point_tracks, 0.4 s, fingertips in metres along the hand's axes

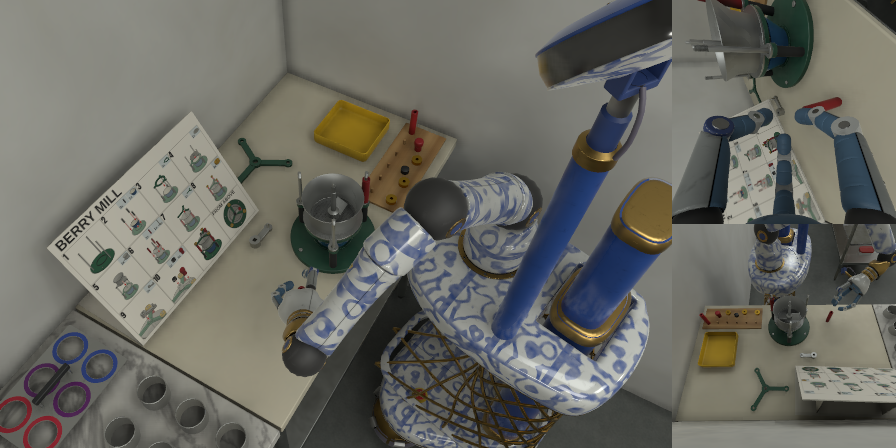R -71 125 1254, -7 -37 93, -43 85 30, 30, tips 0 -23 146, 20 11 146, -19 11 146. Base. Camera 1222, 1 -58 -82
0: (301.6, 313.5, 1.143)
1: (305.4, 273.9, 1.247)
2: (295.3, 294.0, 1.262)
3 thumb: (0.000, -0.023, 0.146)
4 index: (0.020, 0.011, 0.146)
5 middle: (-0.019, 0.011, 0.146)
base: (0.000, 0.000, 0.000)

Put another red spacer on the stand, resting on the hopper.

0: (300.6, 293.9, 1.141)
1: (308.3, 272.4, 1.260)
2: (292.7, 291.5, 1.261)
4 index: (0.020, 0.012, 0.146)
5 middle: (-0.020, 0.012, 0.146)
